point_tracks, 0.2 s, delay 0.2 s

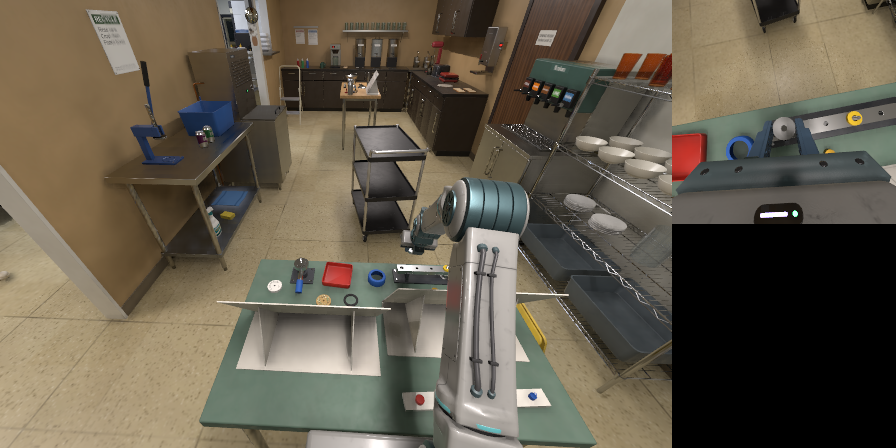R 281 91 946, 7 38 92, 99 10 -12, 31. Base. Camera 795, 0 -80 -61
0: (419.2, 237.2, 0.835)
1: (404.7, 247.2, 0.949)
2: (418.9, 248.7, 0.943)
base: (0.000, 0.000, 0.000)

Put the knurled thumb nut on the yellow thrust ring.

0: (451.5, 241.9, 0.834)
1: (438.3, 251.4, 0.946)
2: (444.0, 252.3, 0.943)
